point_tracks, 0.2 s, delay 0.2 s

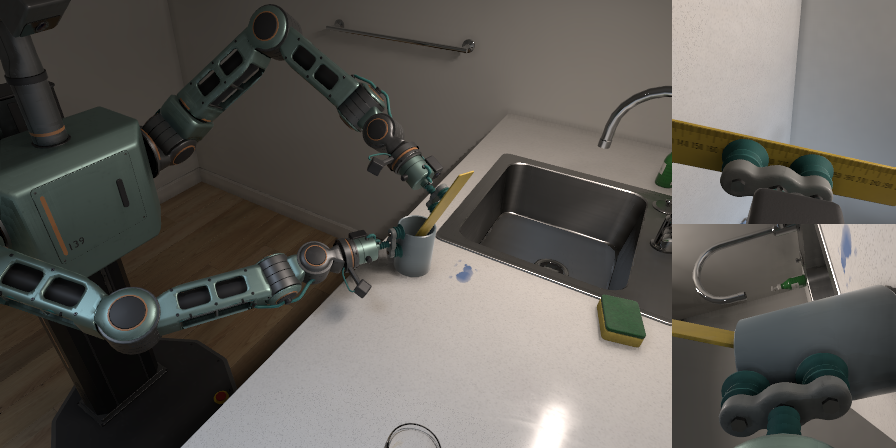R 132 35 959, 93 -22 30, 0 81 58, 0. L 201 -35 857, 56 76 -34, 20 -51 -83, 0. Camera 672, 0 -81 -58
0: (345.4, 253.6, 0.924)
1: (399.2, 236.2, 0.953)
2: (398.5, 243.8, 0.965)
10: (404.0, 158.2, 0.898)
11: (445.3, 201.4, 0.849)
12: (441.0, 207.3, 0.866)

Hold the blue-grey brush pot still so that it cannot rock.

0: (345.6, 254.5, 0.924)
1: (399.5, 236.9, 0.953)
2: (398.8, 244.5, 0.965)
10: (404.6, 158.5, 0.897)
11: (450.5, 195.6, 0.832)
12: (437.6, 213.4, 0.882)
